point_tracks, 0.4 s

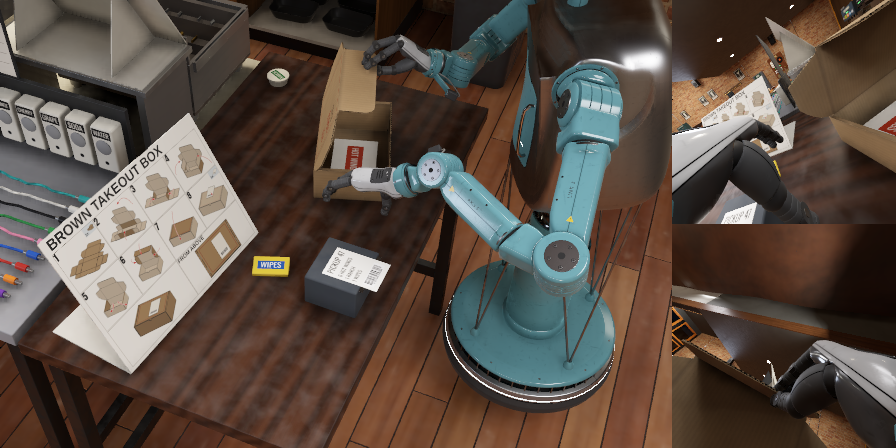R 75 -345 1854, -93 38 0, -29 -71 -64, 0, tips 14 38 124, 19 51 126, 4 55 125. L 43 -44 1712, -27 50 82, 95 30 13, 96, tips 16 12 122, 21 -106 123, 4 -109 124. Base. Camera 2078, 2 -71 -71
0: (419.9, 44.8, 1.854)
1: (370.4, 69.3, 1.860)
2: (368.0, 61.7, 1.847)
3: (0.014, 0.038, 0.124)
4: (0.019, 0.051, 0.126)
5: (0.004, 0.055, 0.125)
10: (374.7, 168.4, 1.613)
11: (383.3, 209.9, 1.719)
12: (329.3, 192.5, 1.704)
13: (0.016, 0.012, 0.122)
14: (0.021, -0.106, 0.123)
15: (0.004, -0.109, 0.124)
base: (0.000, 0.000, 0.000)

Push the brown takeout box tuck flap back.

0: (413.7, 58.3, 1.879)
1: (365.2, 83.1, 1.887)
2: (362.5, 75.5, 1.874)
3: (0.016, 0.038, 0.123)
4: (0.022, 0.054, 0.126)
5: (0.003, 0.054, 0.125)
10: (300.7, 178.0, 1.578)
11: (327.5, 220.1, 1.674)
12: (269.3, 214.7, 1.672)
13: (0.016, 0.009, 0.124)
14: (0.021, -0.103, 0.125)
15: (0.004, -0.103, 0.125)
